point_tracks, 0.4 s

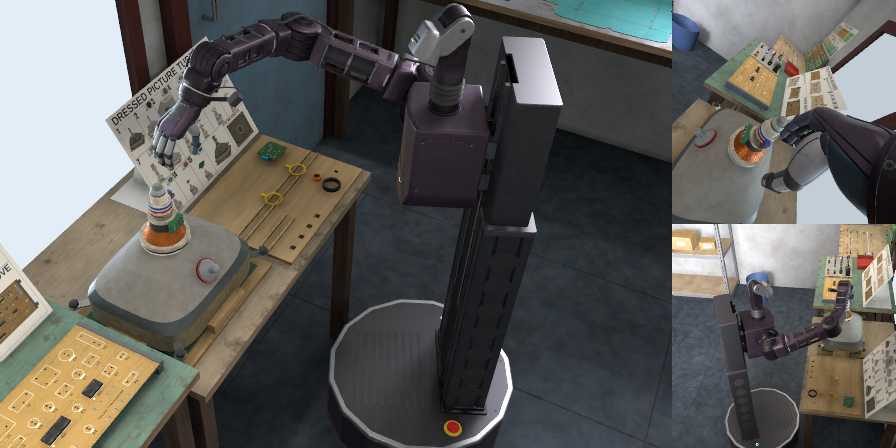R -310 -134 1575, -7 73 68, -67 48 -57, 52, tips 13 7 104, 18 72 105, 4 72 106, -10 72 103, -23 73 91. Base. Camera 2067, 3 -72 -70
0: (176.8, 106.7, 1.493)
1: (194.9, 148.6, 1.596)
2: (166.9, 163.9, 1.554)
3: (0.013, 0.007, 0.104)
4: (0.018, 0.072, 0.105)
5: (0.004, 0.072, 0.106)
6: (-0.010, 0.072, 0.103)
7: (-0.023, 0.073, 0.091)
base: (0.000, 0.000, 0.000)

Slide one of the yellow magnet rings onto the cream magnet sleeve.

0: (209.1, 106.1, 1.585)
1: (220.8, 143.8, 1.691)
2: (203.4, 162.5, 1.641)
